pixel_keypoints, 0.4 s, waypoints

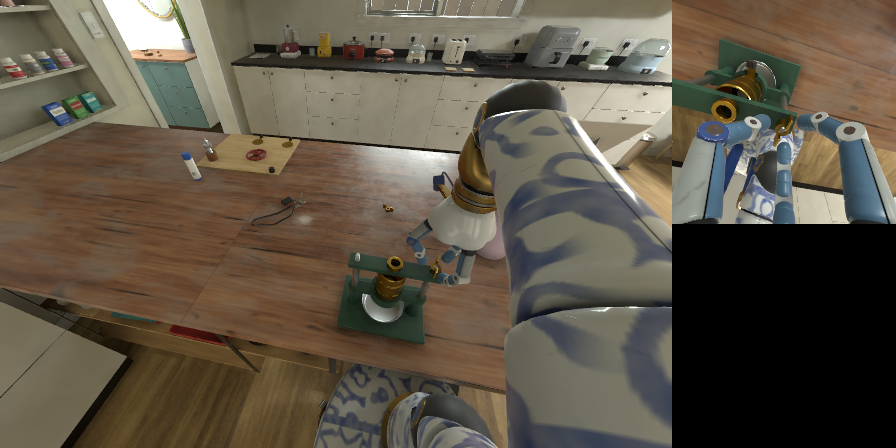R 185 73 414, 0 70 71, 91 30 -30, 35, tips 0 -26 145, 22 13 145, -21 12 145. Base. Head 11 46. Camera 557, 0 -70 -72

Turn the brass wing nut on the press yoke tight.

R625491513586554507613568514t500505501i495497501m504497501 B500500500
